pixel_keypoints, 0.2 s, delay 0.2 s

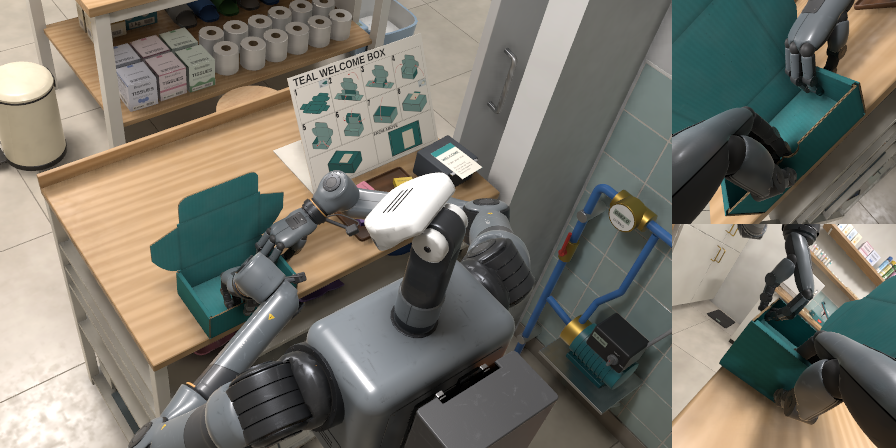R -134 92 1721, -38 74 56, -74 13 -66, 3, tips 16 41 121, 25 60 124, 6 61 124, -14 63 120. L -191 172 1597, -8 75 66, 45 62 -64, 3, tips 17 -36 123, 24 -56 124, 6 -54 124, -13 -50 121. Base. Camera 1357, 10 -68 -73

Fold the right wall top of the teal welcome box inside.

R449485511434543509429544511t506530483i499482492m500491496r500497499 L400543512404613508397594515t500510501i501490500m500488500r498484500 B500500500
